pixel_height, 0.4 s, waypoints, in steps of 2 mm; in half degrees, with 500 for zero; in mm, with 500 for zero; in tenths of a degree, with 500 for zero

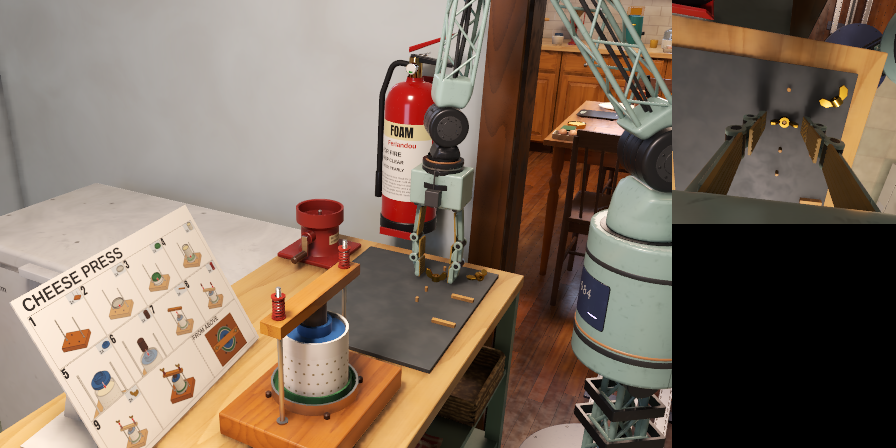R 236 669 1383, 0 100 0, 88 0 -48, 66. Base. Camera 1582, 0 38 93, 100 -1 0

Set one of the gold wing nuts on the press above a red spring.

R436267457500500500460 B500500500
